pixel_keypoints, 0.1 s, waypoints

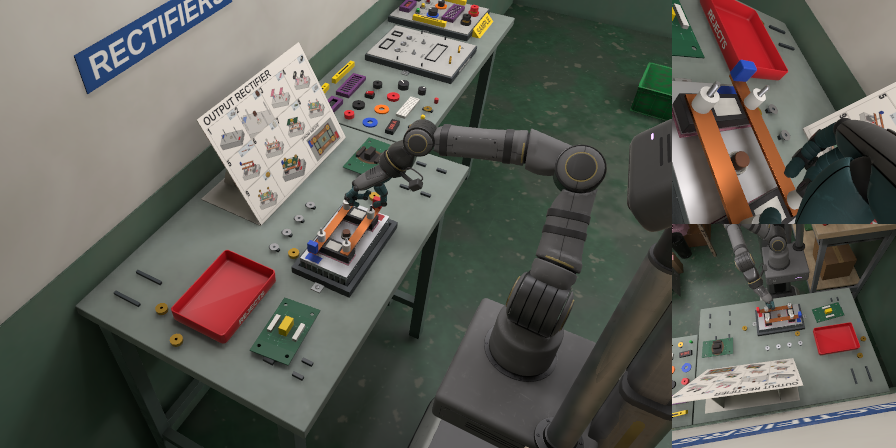R 69 -39 1332, 0 71 71, -100 -1 1, 18, tips 14 18 91, 14 61 92, 5 37 62. Base. Camera 1032, 0 -71 -71

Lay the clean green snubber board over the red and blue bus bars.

R511435453520498455500495457t500500500i500500500m500500500 B500500500
